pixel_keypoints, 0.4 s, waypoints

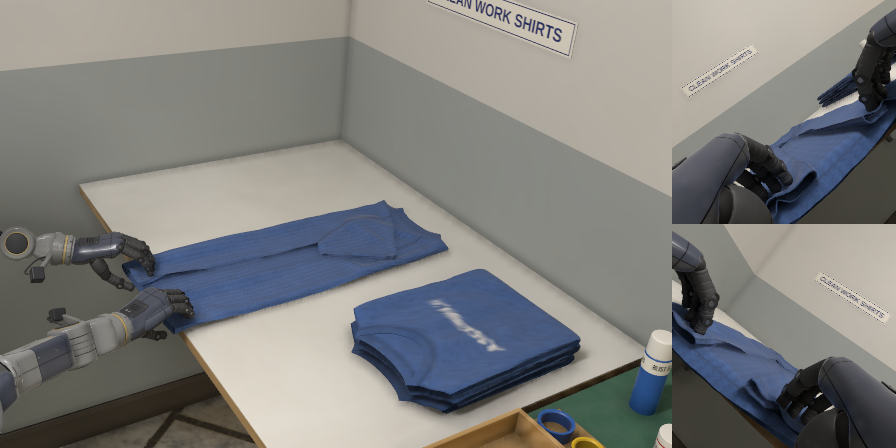R -312 182 1506, 34 42 84, 48 -85 23, 38, tips 15 21 124, 21 74 126, 4 74 126, -13 74 121, -28 75 110. L -399 108 1628, 61 63 48, -77 61 17, 38, tips 15 -21 124, 21 -74 125, 5 -74 126, -12 -73 122, -28 -76 109. Base. Camera 1692, 7 -88 -47

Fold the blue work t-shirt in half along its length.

R296612499323663499338626498t500500500i500499500m501498499l500500500 L257523499292590499310567499t500500500i500500500m499503499l500500500 B501500500
